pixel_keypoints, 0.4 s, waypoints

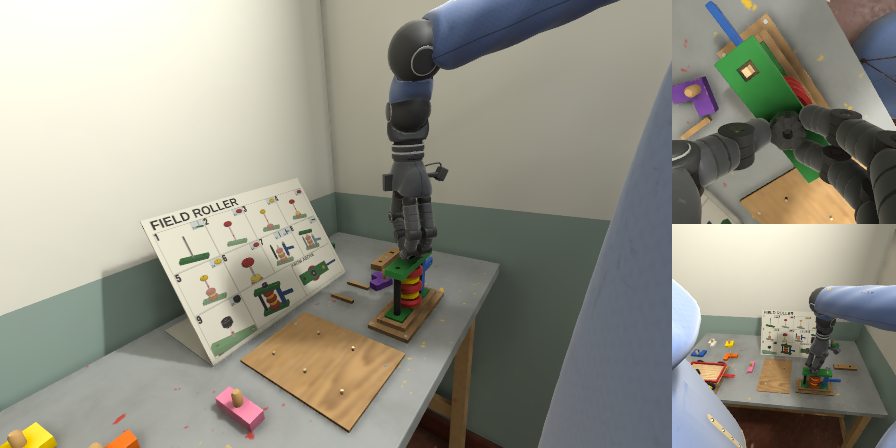R 148 45 648, 7 94 32, 24 30 -93, 19, tips 0 -21 176, 15 21 178, -15 19 177. Base. Camera 423, -7 -94 -32

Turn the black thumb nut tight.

R570446499573527487568534513t500512496i500491497m500492497 B500501500
